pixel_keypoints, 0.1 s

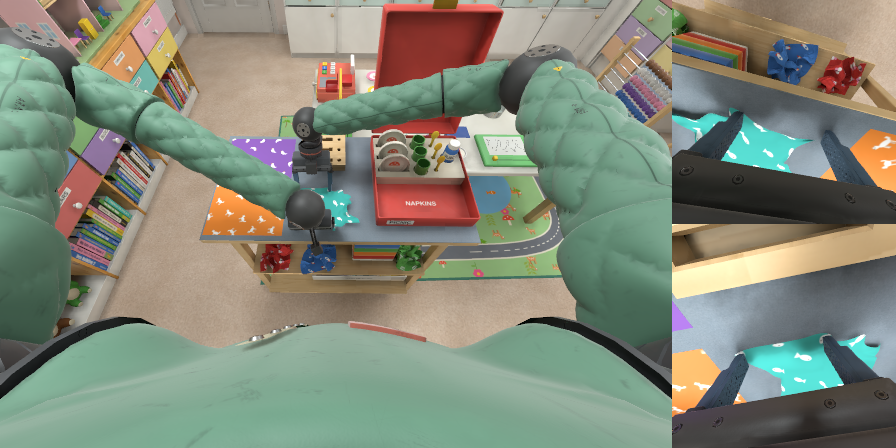R -72 -119 843, 1 74 68, 100 -4 2, 92. L -68 7 772, 0 19 98, -100 2 -1, 96. Base. Head 0 60. Camera 1452, 0 -49 -87

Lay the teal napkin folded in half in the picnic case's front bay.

R474395509459445509495445508 L472492505455506504497506504 B500500500
